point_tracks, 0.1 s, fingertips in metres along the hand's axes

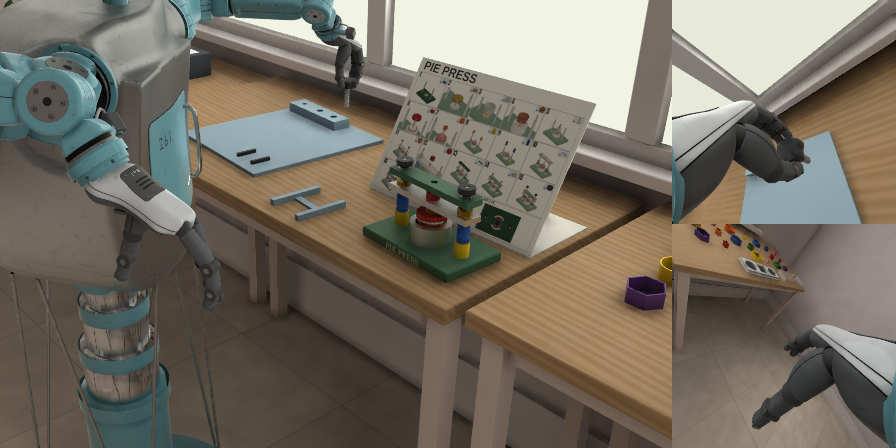R -185 64 887, -2 90 44, 92 19 -34, 96, tips 15 -12 123, 21 106 124, 4 106 125. L 28 -338 1909, 0 89 46, -52 39 -76, 38, tips 15 -19 124, 24 -72 125, 6 -72 125. Base. Camera 710, 1 -90 -44
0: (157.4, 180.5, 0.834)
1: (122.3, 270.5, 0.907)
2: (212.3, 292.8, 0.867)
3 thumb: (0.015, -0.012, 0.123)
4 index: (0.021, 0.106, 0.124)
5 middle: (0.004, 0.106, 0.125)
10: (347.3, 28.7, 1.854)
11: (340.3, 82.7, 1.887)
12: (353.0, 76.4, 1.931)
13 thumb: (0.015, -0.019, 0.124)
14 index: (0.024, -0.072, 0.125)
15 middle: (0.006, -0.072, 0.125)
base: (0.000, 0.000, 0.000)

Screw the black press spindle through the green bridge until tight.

10: (357.0, 30.4, 1.805)
11: (350.8, 84.9, 1.844)
12: (361.0, 80.3, 1.876)
13 thumb: (0.016, -0.035, 0.121)
14 index: (0.023, -0.063, 0.124)
15 middle: (0.006, -0.063, 0.122)
